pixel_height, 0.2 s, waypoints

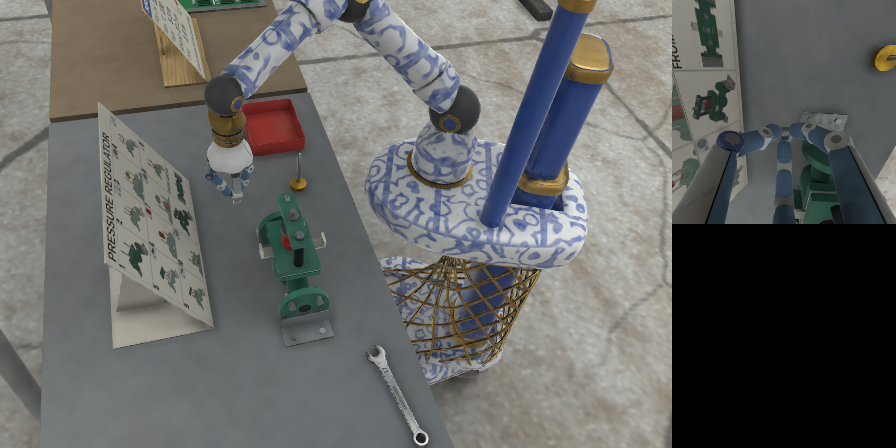R -157 941 890, 0 100 0, 99 0 -17, 13, tips 0 -13 146, 13 8 147, -13 8 147. Base. Camera 1063, 5 76 65, 100 -7 0

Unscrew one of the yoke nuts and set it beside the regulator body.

R231204073499509500488t500506497i493496497m506496497 B500500500
